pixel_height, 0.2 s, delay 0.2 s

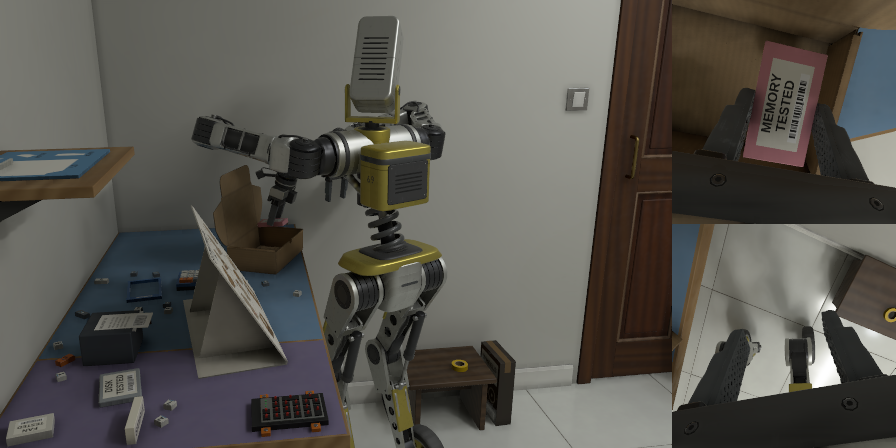R -6 537 2108, -10 99 10, 73 0 68, 60. L -205 568 1933, -31 95 9, 29 0 96, 47. Base. Camera 685, 0 29 96, 100 1 0

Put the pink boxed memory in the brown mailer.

L275227088500500500496 B500500500
